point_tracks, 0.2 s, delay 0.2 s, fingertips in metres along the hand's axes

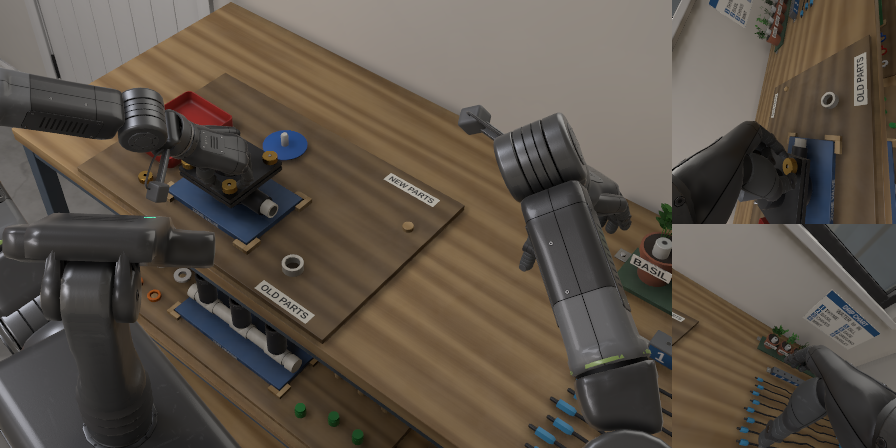R 265 15 994, 0 69 72, 77 -46 44, 96, tips 15 -12 123, 21 106 124, 4 106 125, -13 107 122, -28 104 102. L -174 -66 1370, -3 37 93, -100 6 -5, 10, tips 15 -29 125, 16 -65 125, 6 -43 74, -10 -40 66, -22 -39 60. Base. Camera 1061, 0 -69 -72
0: (581.1, 160.2, 0.907)
1: (526.9, 259.8, 0.968)
2: (591.4, 213.5, 1.019)
3 thumb: (0.015, -0.012, 0.123)
4 index: (0.021, 0.106, 0.124)
5 middle: (0.004, 0.106, 0.125)
6 ring: (-0.013, 0.107, 0.122)
7 little: (-0.028, 0.104, 0.102)
10: (220.3, 149.0, 1.259)
11: (218.4, 182.8, 1.369)
12: (237.2, 181.7, 1.371)
13 thumb: (0.015, -0.029, 0.125)
14 index: (0.016, -0.065, 0.125)
15 middle: (0.006, -0.043, 0.074)
16 ring: (-0.010, -0.040, 0.066)
17 little: (-0.022, -0.039, 0.060)
base: (0.000, 0.000, 0.000)

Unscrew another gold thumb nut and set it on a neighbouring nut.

0: (581.2, 160.1, 0.907)
1: (526.9, 259.7, 0.969)
2: (591.4, 213.5, 1.019)
10: (220.4, 148.9, 1.259)
11: (221.7, 182.5, 1.370)
12: (234.1, 181.9, 1.371)
13 thumb: (0.016, -0.041, 0.121)
14 index: (0.017, -0.053, 0.122)
15 middle: (0.006, -0.043, 0.071)
16 ring: (-0.010, -0.040, 0.063)
17 little: (-0.021, -0.039, 0.057)
